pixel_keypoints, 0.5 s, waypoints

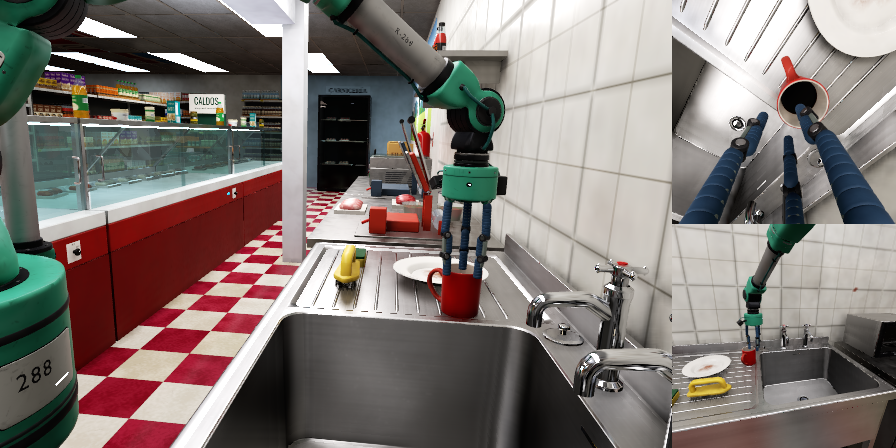R 249 85 887, -2 98 20, 29 -18 94, 50. Camera 362, 2 -98 -20

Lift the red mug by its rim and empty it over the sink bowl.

R628495507623588523624579491
